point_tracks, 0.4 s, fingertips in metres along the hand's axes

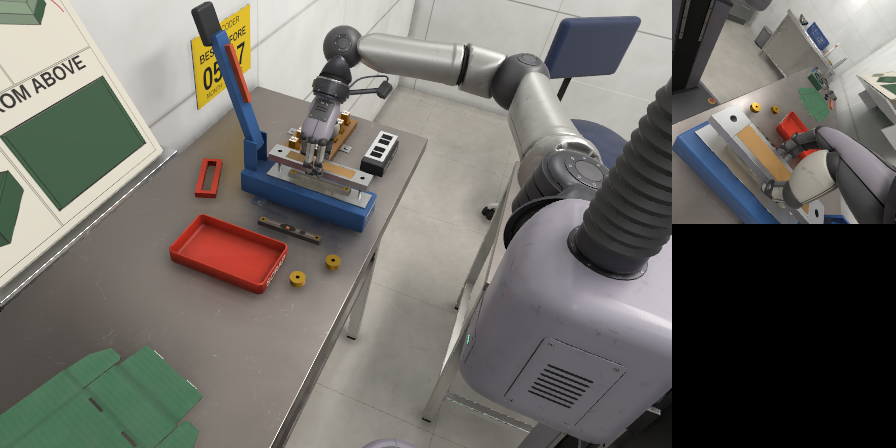R -28 -106 901, -9 72 69, -37 62 -69, 29, tips 13 18 104, 20 59 105, 6 59 105, -9 35 48. Base. Camera 645, 10 -72 -69
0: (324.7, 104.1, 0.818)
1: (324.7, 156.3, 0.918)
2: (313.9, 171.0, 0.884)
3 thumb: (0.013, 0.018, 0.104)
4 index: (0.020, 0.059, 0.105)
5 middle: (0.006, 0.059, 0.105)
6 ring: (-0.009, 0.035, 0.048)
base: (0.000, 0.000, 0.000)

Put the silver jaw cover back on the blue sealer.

0: (322.8, 116.6, 0.835)
1: (321.9, 168.8, 0.929)
2: (314.6, 179.2, 0.905)
3 thumb: (0.014, 0.038, 0.098)
4 index: (0.019, 0.050, 0.102)
5 middle: (0.005, 0.050, 0.101)
